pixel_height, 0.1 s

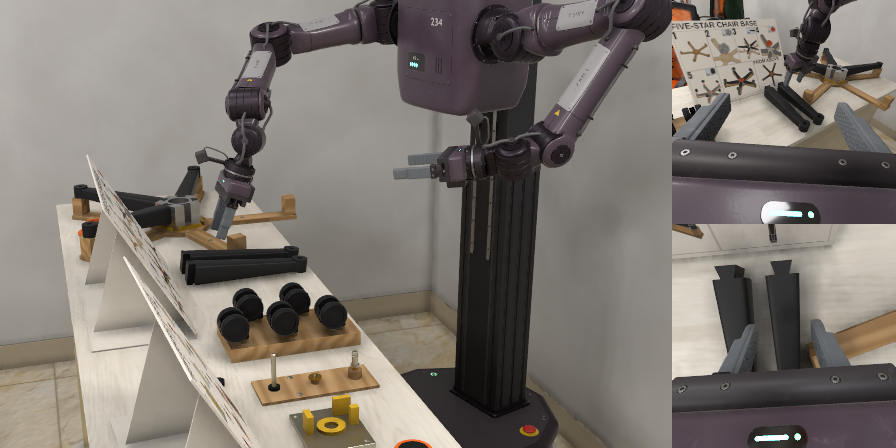R -258 641 1930, -33 94 -11, -32 0 95, 55. L 138 456 1758, -94 15 30, 31 2 95, 110. Base. Camera 735, 0 31 95, 100 0 0

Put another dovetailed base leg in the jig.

R218230090499500501500 L406165279500500500500 B500500500
